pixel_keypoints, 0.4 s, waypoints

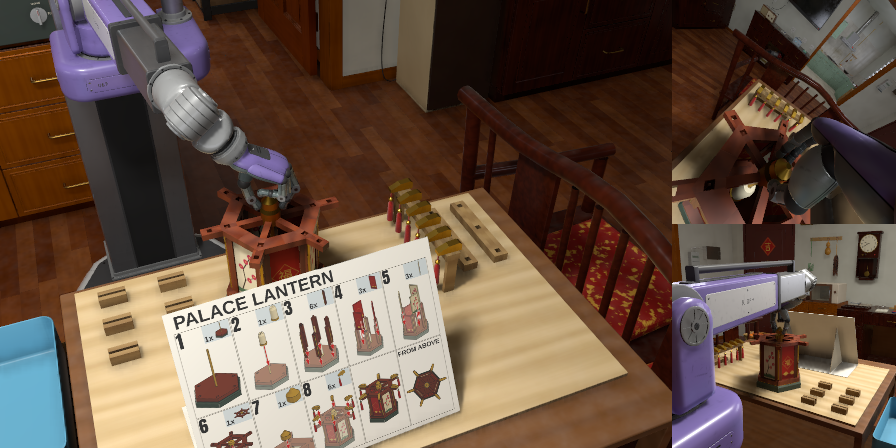R -116 -40 1256, 0 77 64, 97 -15 18, 29, tips 15 25 122, 24 68 123, 6 69 123, -8 31 78, -18 33 70. Base. Camera 1803, -1 -77 -64

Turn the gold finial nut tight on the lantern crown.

R429378500425465502442462499t501509498i500494499m500495498r500499497l501499497 B500500500
